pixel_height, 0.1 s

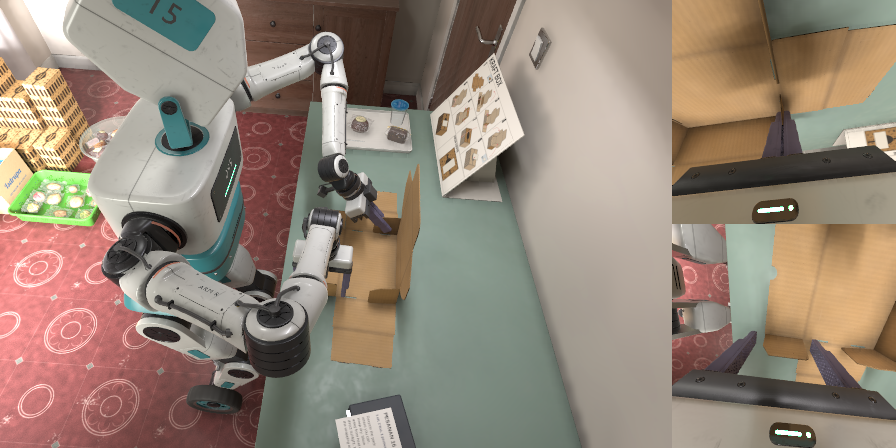R 11 891 496, 0 100 0, 99 0 -11, 100. L 190 892 699, 62 78 -7, 11 0 99, 1. Base. Camera 927, 4 78 62, 100 -5 0

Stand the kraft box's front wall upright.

R321287036 L384227029500500500499 B500500500
